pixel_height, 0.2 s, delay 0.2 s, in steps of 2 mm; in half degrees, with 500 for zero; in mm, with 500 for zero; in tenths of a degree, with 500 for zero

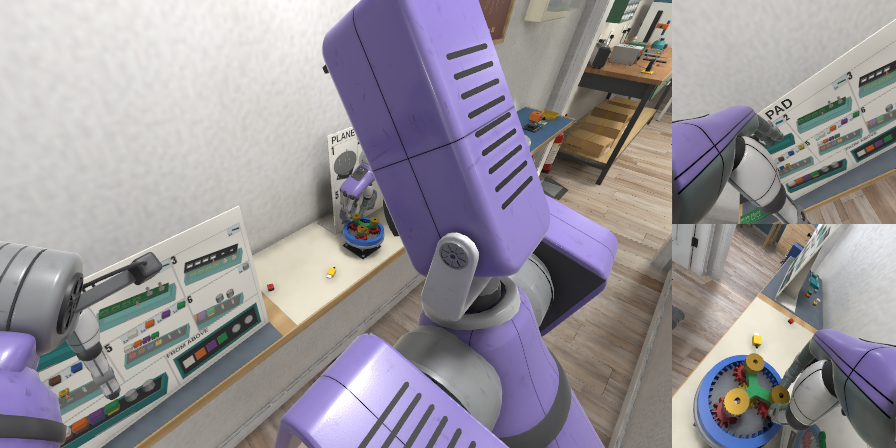R 71 565 786, 0 100 0, -78 0 -63, 9, tips 15 29 124, 15 64 125, 7 44 72, -10 40 64. L -276 370 227, 0 100 0, 76 0 -65, 96, tips 15 12 123, 21 -106 124, 4 -106 125, -13 -107 122. Base. Camera 1544, 2 61 80, 100 -3 0

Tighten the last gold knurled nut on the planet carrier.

R356214489500566500491t501514495i502487496m500500496r500500496 L087354587 B500500500
